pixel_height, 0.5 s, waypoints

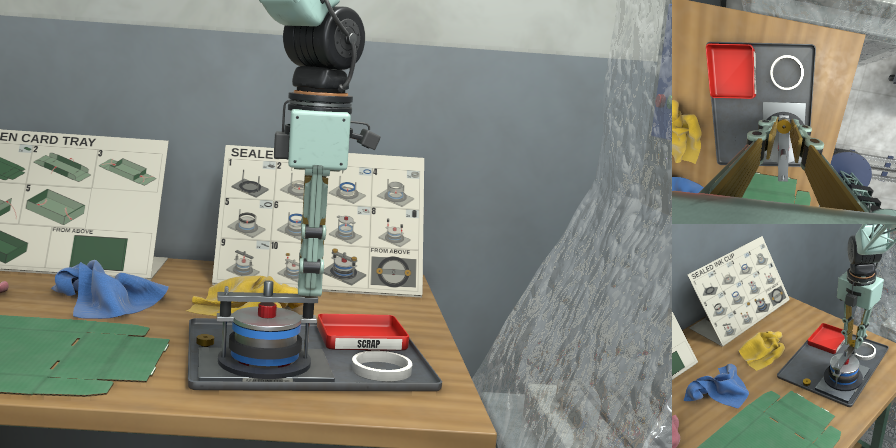R -16 306 1214, 1 100 0, 4 0 -100, 26. Camera 451, 1 18 98, 100 -7 0

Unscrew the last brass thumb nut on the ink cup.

R310275145500436501510
